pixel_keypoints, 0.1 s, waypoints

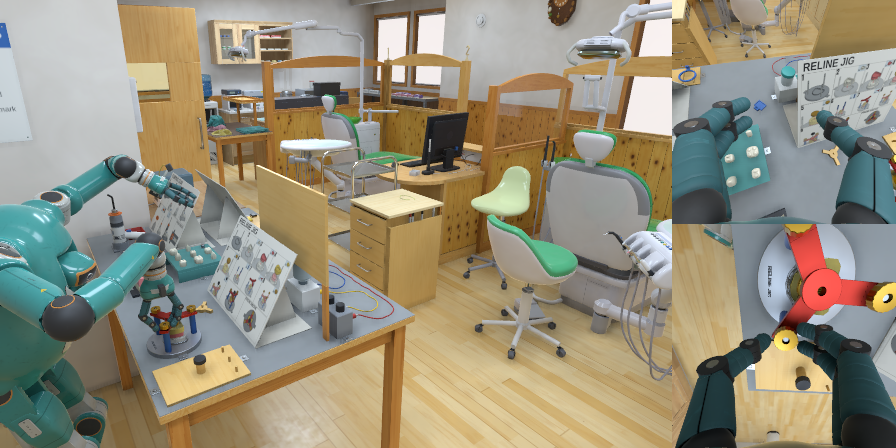R -481 277 1281, 2 94 35, 75 -24 61, 28, tips 0 -23 146, 12 22 147, -12 23 147. L -517 -80 1627, 81 47 36, 25 29 -92, 73, tips 0 46 145, 12 -45 147, -12 -44 147. Base. Camera 801, -1 -94 -35

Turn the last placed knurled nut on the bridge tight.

R321589500321654492334638508t500500500i500500500m500500500 L322440500354471497355460503t500501500i500499500m500500500 B500500500
